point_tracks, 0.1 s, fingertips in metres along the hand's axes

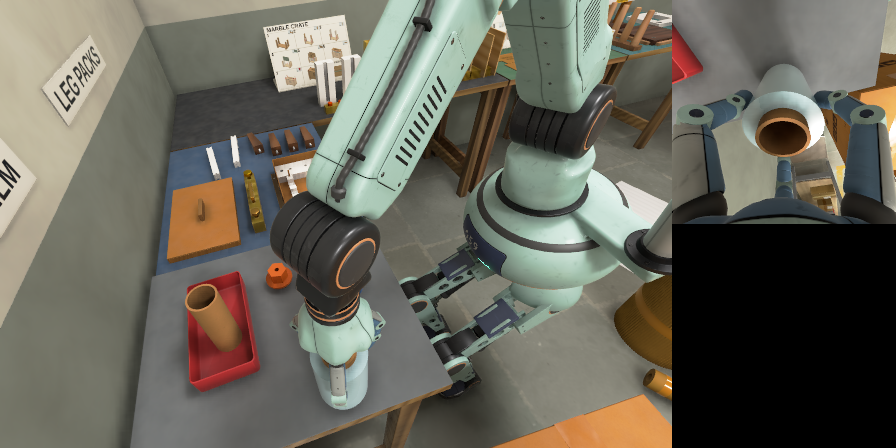R 6 193 463, 6 70 71, 87 31 -38, 76, tips 0 -47 147, 39 23 146, -39 23 147. Base. Camera 578, -7 -70 -71
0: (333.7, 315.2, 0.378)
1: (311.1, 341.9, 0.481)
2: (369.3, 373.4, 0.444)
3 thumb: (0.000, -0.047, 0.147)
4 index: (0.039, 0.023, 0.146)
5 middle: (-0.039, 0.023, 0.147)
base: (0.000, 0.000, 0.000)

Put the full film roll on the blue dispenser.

0: (333.5, 313.5, 0.375)
1: (315.2, 343.2, 0.475)
2: (364.1, 369.5, 0.445)
3 thumb: (0.000, -0.026, 0.142)
4 index: (0.013, 0.007, 0.138)
5 middle: (-0.013, 0.008, 0.138)
